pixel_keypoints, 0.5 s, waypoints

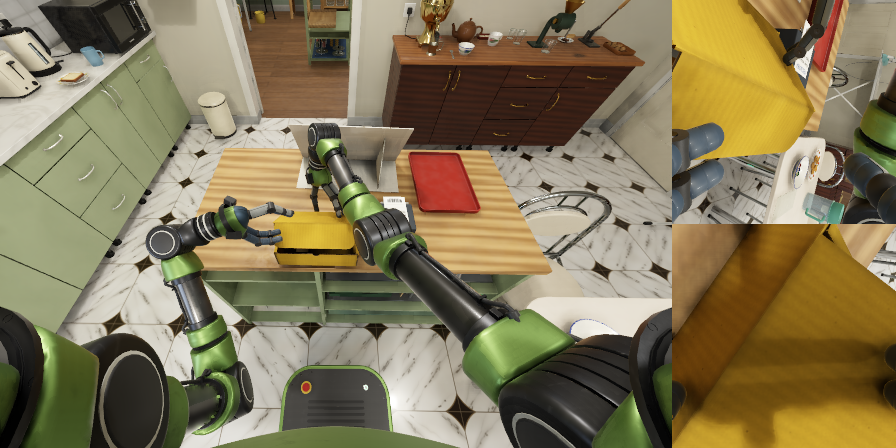R -26 -44 811, 23 92 30, 63 10 -77, 115, tips 0 -67 145, 12 65 147, -12 66 147. L -137 3 619, 82 5 57, 47 -63 -62, 69, tips 0 44 145, 12 -43 147, -12 -42 146. Base. Head 0 54. Camera 745, 0 -58 -81

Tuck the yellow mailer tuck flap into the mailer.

R482426500480478496503481506t500500500i500500500m500497501 L433509539485496536472525527t500500500i500499500m500500500 B500500500
